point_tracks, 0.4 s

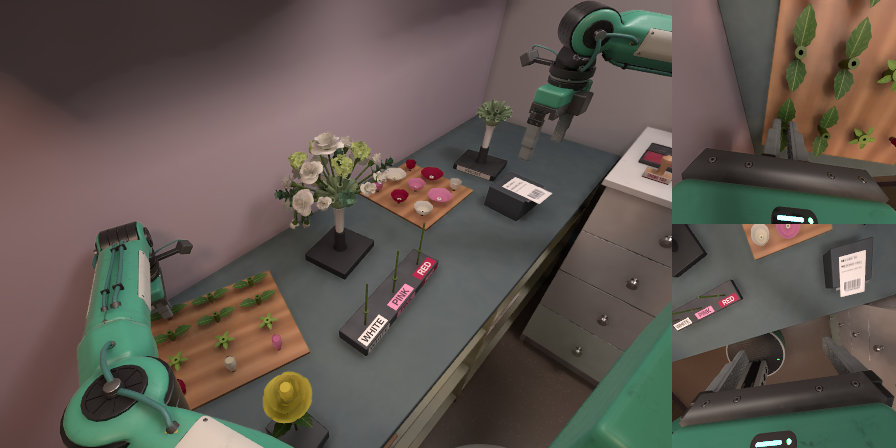R 418 -162 706, 3 76 65, 80 -41 43, 110. L -382 193 782, 4 75 66, 47 57 -67, 10. Base. Camera 687, -3 -76 -65
0: (565.4, 82.7, 0.628)
1: (523.3, 153.4, 0.678)
2: (558.6, 133.7, 0.734)
10: (143.4, 274.3, 0.703)
11: (165.8, 314.2, 0.772)
12: (163.9, 304.2, 0.793)
base: (0.000, 0.000, 0.000)

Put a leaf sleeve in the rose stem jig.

0: (565.6, 82.7, 0.627)
1: (523.5, 153.4, 0.677)
2: (558.7, 133.7, 0.734)
10: (144.3, 258.3, 0.669)
11: (167.8, 301.1, 0.739)
12: (165.4, 291.8, 0.758)
